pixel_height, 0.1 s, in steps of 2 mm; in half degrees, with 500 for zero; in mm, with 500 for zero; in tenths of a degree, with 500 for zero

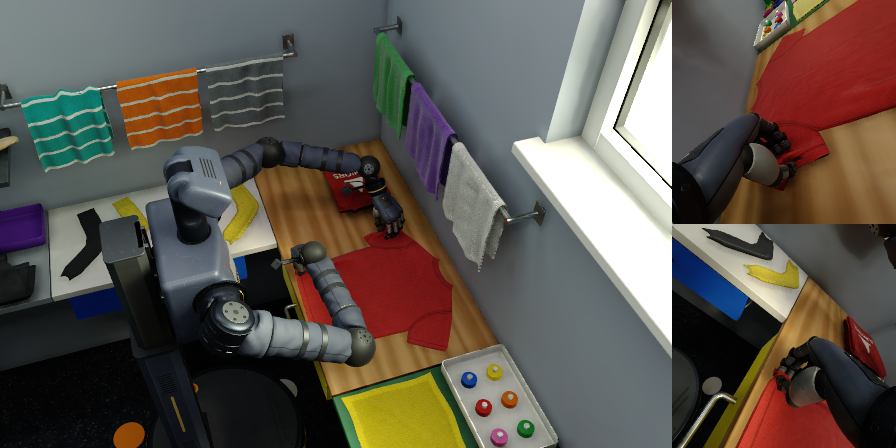R -118 1584 1301, 0 100 0, -31 0 95, 0, tips 17 45 119, 21 60 124, 4 59 123, -12 59 122, -28 61 109. L 142 1581 1464, -1 100 0, -62 0 79, 21, tips 15 -29 125, 21 -65 125, 4 -63 125, -12 -63 122, -28 -66 109. Base. Camera 2397, 0 73 69, 100 1 0

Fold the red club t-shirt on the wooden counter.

R300272405499500500500t503523488i499481494m500492497r500497500l500497500 L383232407500500500491t500495500i500504500m500505500r500505500l500505500
